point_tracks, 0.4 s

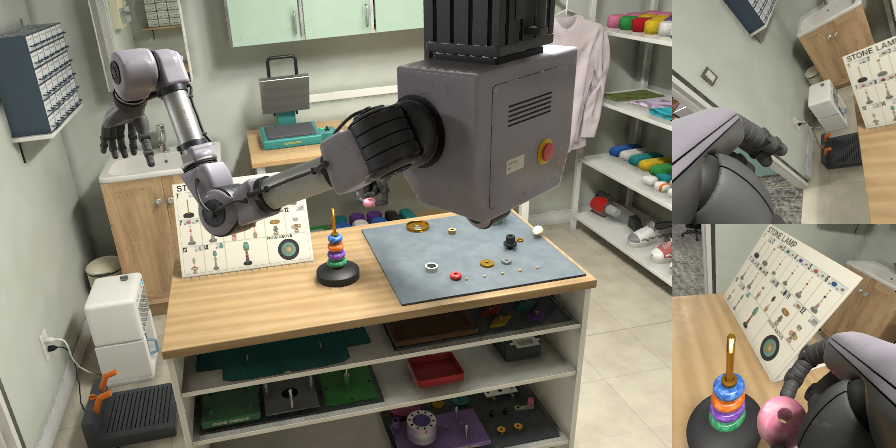R 100 -54 1781, -14 98 11, -78 -18 61, 21, tips 15 21 108, 23 70 110, 5 45 63, -12 43 56, -28 40 51. L -425 -146 1311, 8 91 41, 64 27 -72, 96, tips 15 12 123, 26 -105 124, 5 -106 125, -16 -106 122, -40 -102 103. Base. Camera 901, -8 -91 -41
0: (375.0, 164.1, 1.768)
1: (374.7, 205.8, 1.769)
2: (363.3, 203.6, 1.794)
3: (0.015, 0.021, 0.108)
4: (0.023, 0.070, 0.110)
5: (0.005, 0.045, 0.063)
6: (-0.012, 0.043, 0.056)
7: (-0.028, 0.040, 0.051)
10: (126.4, 100.2, 1.262)
11: (149.6, 160.5, 1.269)
12: (127.8, 150.4, 1.352)
13: (0.015, 0.012, 0.123)
14: (0.026, -0.105, 0.124)
15: (0.005, -0.106, 0.125)
16: (-0.016, -0.106, 0.122)
17: (-0.040, -0.102, 0.103)
base: (0.000, 0.000, 0.000)

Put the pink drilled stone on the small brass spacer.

0: (338.5, 158.7, 1.753)
1: (341.4, 200.4, 1.756)
2: (332.9, 200.0, 1.766)
3: (0.016, 0.028, 0.107)
4: (0.022, 0.064, 0.108)
7: (-0.027, 0.039, 0.052)
10: (126.3, 100.2, 1.262)
11: (149.6, 160.5, 1.269)
12: (127.8, 150.4, 1.352)
